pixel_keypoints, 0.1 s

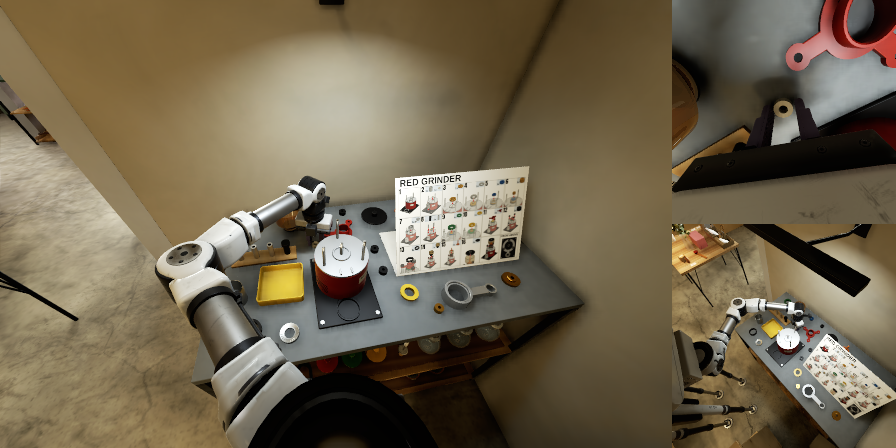R -71 65 824, -1 73 69, 98 13 -12, 30. Base. Head 4 44. Camera 632, 0 -72 -69

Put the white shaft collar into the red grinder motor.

R477488500474525499484528501 B500500500
